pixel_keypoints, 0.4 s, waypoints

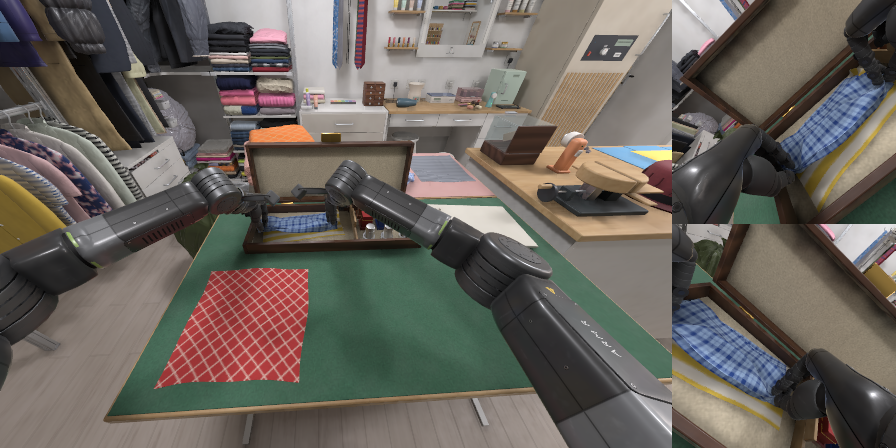R -11 -15 671, -1 72 69, -16 -69 71, 0, tips 14 40 125, 24 48 125, 6 52 125, -10 43 56, -22 42 51. L -216 3 650, -1 71 70, -6 70 -71, 0, tips 15 -39 125, 23 -52 126, 2 -47 125, -10 -43 56, -22 -42 51. Base. Head -3 30. Camera 1270, 1 -77 -64

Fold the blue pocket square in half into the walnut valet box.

R495448505497503496495494506t503523491i496489495m499492496r500500500l500500500 L415459501424513498426505498t503477491i498510496m503510494r500500500l500500500 B500500500
